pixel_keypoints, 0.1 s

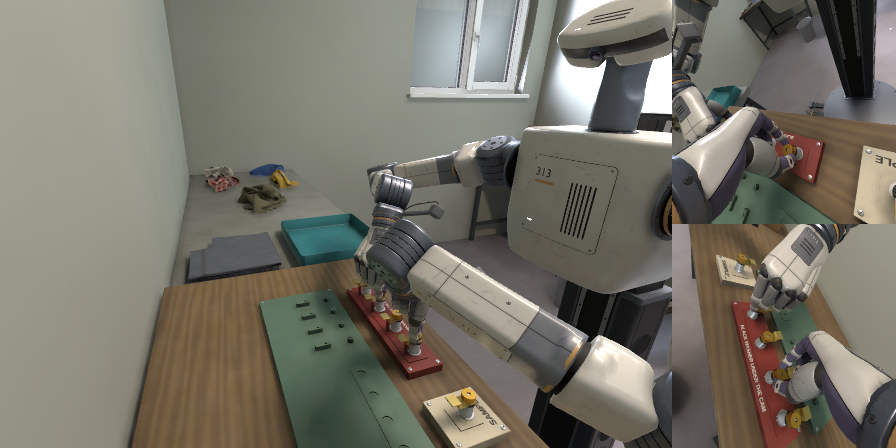R 96 147 740, 0 94 35, -42 32 -85, 6, tips 15 31 124, 16 60 126, 7 44 67, -10 40 59, -21 39 53. L 143 193 615, -1 94 34, -42 31 -85, 6, tips 15 -32 124, 15 -61 126, 7 -44 66, -10 -41 59, -21 -40 53. Base. Camera 457, 0 -94 -35

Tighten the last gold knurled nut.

R546524500545597495542604505t501508498i501491497m500500497r500501498l500501498 L585570500577664505580655495t500491498i501510497m500500497r500499499l500499498 B500500500
